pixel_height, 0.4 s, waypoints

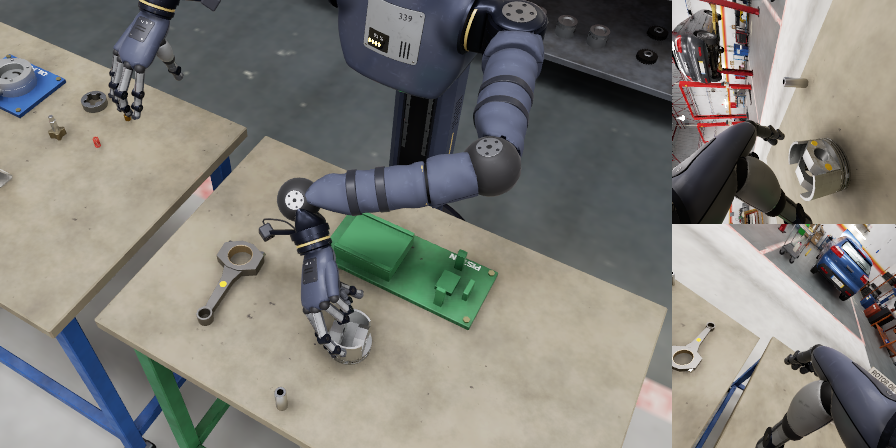R -313 800 937, 0 100 0, -54 0 -84, 96, tips 15 -12 123, 21 106 124, 4 106 125, -13 107 122, -28 104 102. L 23 1009 600, 63 74 -21, 32 0 95, 96, tips 15 12 123, 23 -106 124, 6 -106 125, -10 -40 66, -21 -39 60. Camera 1089, 0 78 63, 100 0 0

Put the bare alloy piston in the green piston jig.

R155092288 L346334031t500500500i500500500r500499500l500500500
